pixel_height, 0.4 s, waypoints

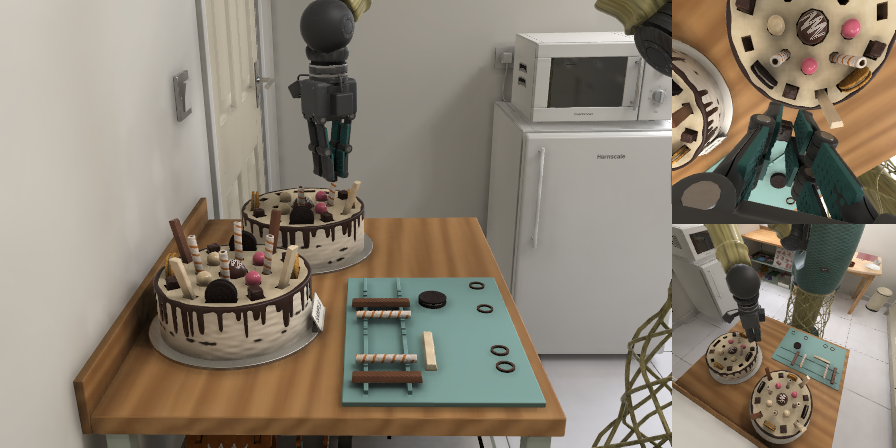R -16 321 1135, 0 100 -1, 85 1 53, 15. Base. Camera 512, -1 35 94, 100 2 0

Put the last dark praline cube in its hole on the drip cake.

R288156172501502500497 B500500500
